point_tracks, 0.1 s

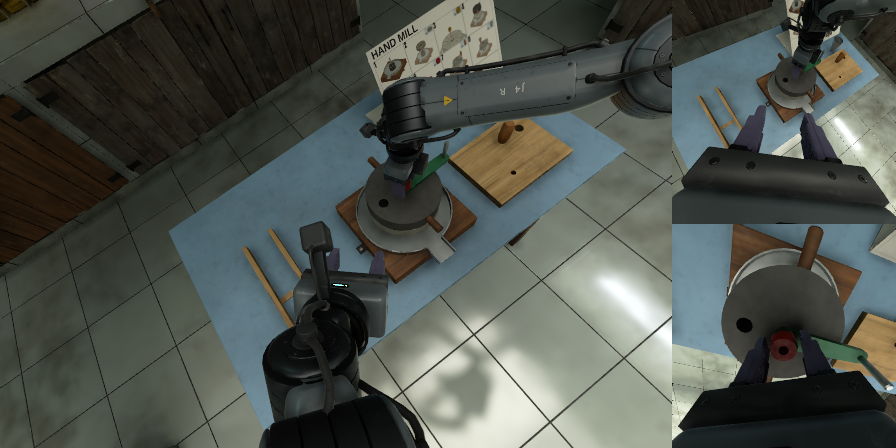R 155 -94 754, 18 40 90, 46 -84 28, 45. L 28 52 444, 21 -33 92, 98 5 -21, 50. Base. Camera 867, -18 -40 -90
0: (403.1, 150.6, 0.646)
1: (397.0, 193.4, 0.745)
2: (408.2, 170.7, 0.763)
10: (337.0, 312.6, 0.334)
11: (381.3, 263.3, 0.437)
12: (330.4, 259.5, 0.451)
base: (0.000, 0.000, 0.000)

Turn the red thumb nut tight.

0: (403.1, 150.6, 0.646)
1: (403.9, 194.2, 0.741)
2: (401.4, 169.9, 0.767)
10: (336.9, 312.6, 0.334)
11: (381.3, 263.3, 0.437)
12: (330.3, 259.4, 0.451)
